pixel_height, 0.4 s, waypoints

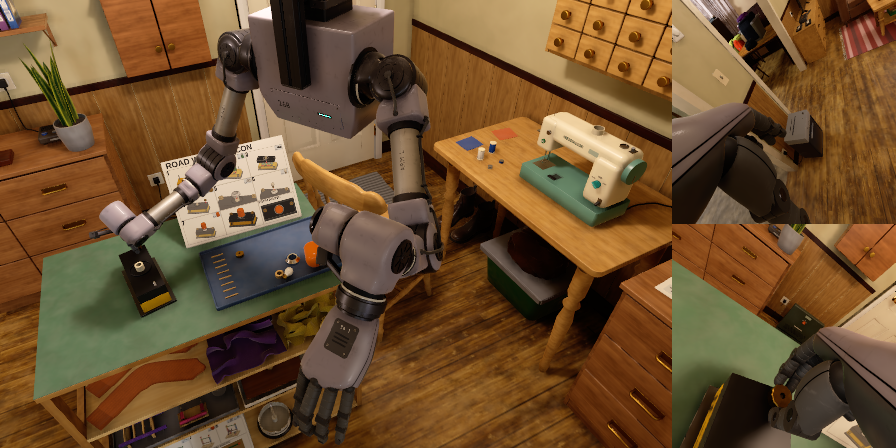R -689 954 1049, 0 100 0, -33 0 94, 23, tips 12 27 124, 22 65 125, 5 65 125, -12 43 56, -28 40 51. L -38 580 328, 0 100 0, 57 0 82, 96, tips 15 12 123, 26 -105 124, 5 -106 125, -16 -106 122, -40 -102 103. Base. Camera 1050, -3 65 76, 100 5 0

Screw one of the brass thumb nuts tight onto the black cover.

R132238128501499500515t503493500i501507500m500508500r500497506l500499504 L329387470 B500500500
